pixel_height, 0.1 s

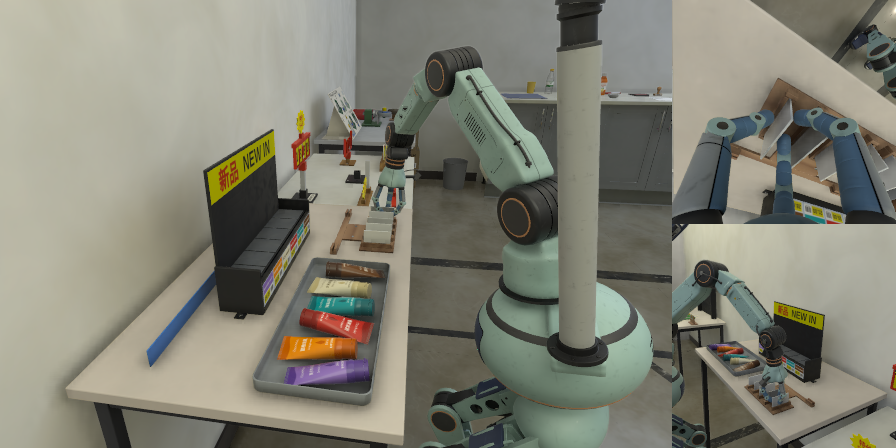R 166 519 1340, -11 99 2, -17 0 -98, 27, tips 0 -22 147, 19 11 146, -19 11 146. Base. Camera 567, 0 39 92, 100 1 0

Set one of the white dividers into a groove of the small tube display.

R387209049500500500491t500505500i496498500m504498500 B500500500
